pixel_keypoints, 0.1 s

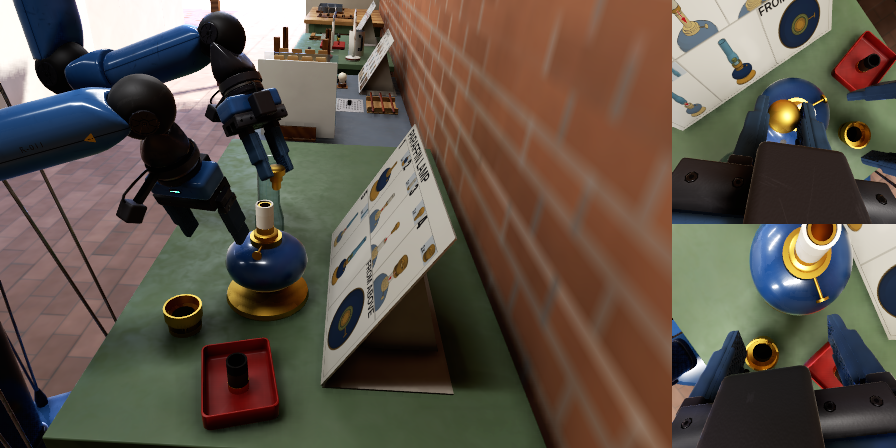R -185 8 720, 19 65 74, 93 12 -34, 82. L -99 -90 765, 37 93 7, -72 34 -60, 30. Base. Camera 1350, 4 -86 -50

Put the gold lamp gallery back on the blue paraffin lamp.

R335451527326543493388549518 L395323472416434475438422475 B500500500
